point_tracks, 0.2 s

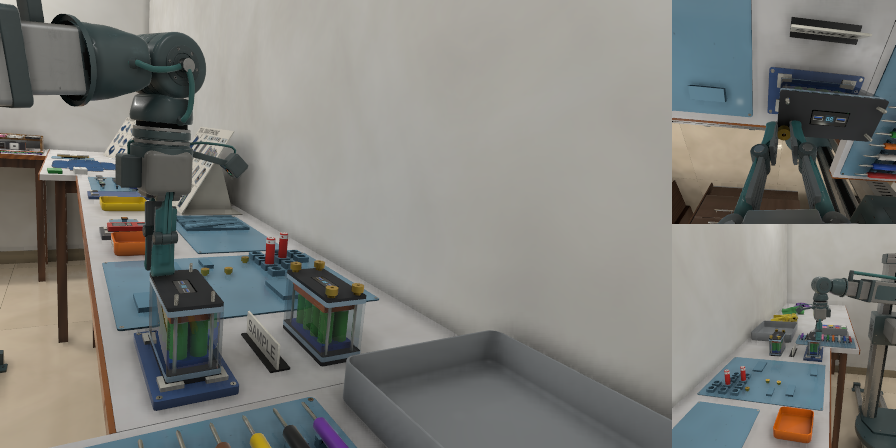R -216 44 565, -9 98 19, 61 21 -77, 14. Base. Camera 1086, 9 -98 -19
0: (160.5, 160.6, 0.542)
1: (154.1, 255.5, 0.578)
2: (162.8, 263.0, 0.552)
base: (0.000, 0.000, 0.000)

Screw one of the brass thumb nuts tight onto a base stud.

0: (160.5, 160.5, 0.542)
1: (155.9, 255.7, 0.577)
2: (160.8, 262.6, 0.552)
